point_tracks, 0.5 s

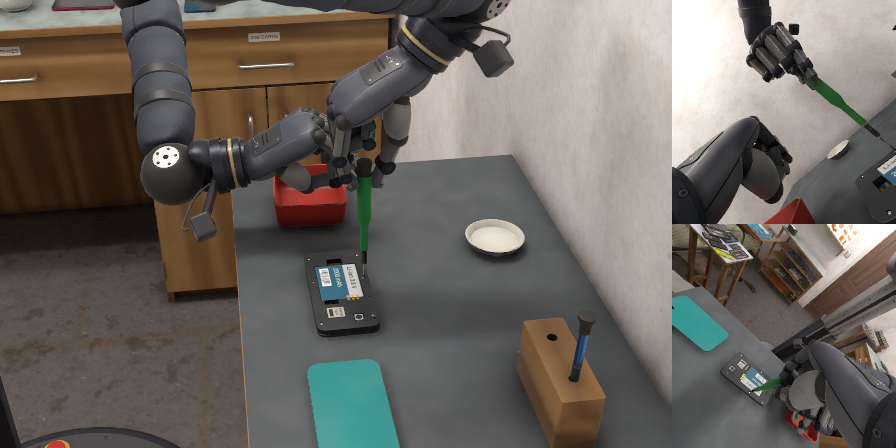R 32 -49 915, -1 79 61, -97 14 -20, 1, tips 16 37 124, 16 62 125, 7 45 63, -10 43 56, -22 42 51. L 30 -62 1044, 85 29 44, -51 69 52, 0, tips 21 -44 81, 17 -48 124, 6 -44 74, -10 -40 66, -23 -38 60. Base. Camera 1489, -1 -83 -56
0: (369.4, 73.0, 0.842)
1: (375.3, 174.8, 0.918)
2: (355.8, 177.5, 0.913)
3: (0.016, 0.037, 0.124)
4: (0.016, 0.062, 0.125)
5: (0.007, 0.045, 0.063)
6: (-0.010, 0.043, 0.056)
7: (-0.022, 0.042, 0.051)
10: (271.1, 136.5, 0.992)
11: (355.8, 176.6, 1.049)
12: (364.6, 164.5, 1.039)
13: (0.021, -0.044, 0.081)
14: (0.017, -0.048, 0.124)
15: (0.006, -0.044, 0.074)
16: (-0.010, -0.040, 0.066)
17: (-0.023, -0.038, 0.060)
base: (0.000, 0.000, 0.000)

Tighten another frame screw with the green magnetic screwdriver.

0: (368.8, 71.4, 0.842)
1: (374.3, 173.3, 0.918)
2: (355.8, 175.9, 0.914)
3: (0.018, 0.056, 0.117)
4: (0.018, 0.044, 0.119)
6: (-0.010, 0.042, 0.056)
7: (-0.021, 0.041, 0.051)
10: (271.2, 136.5, 0.992)
11: (355.9, 176.6, 1.049)
12: (364.7, 164.5, 1.039)
14: (0.017, -0.048, 0.125)
15: (0.006, -0.044, 0.075)
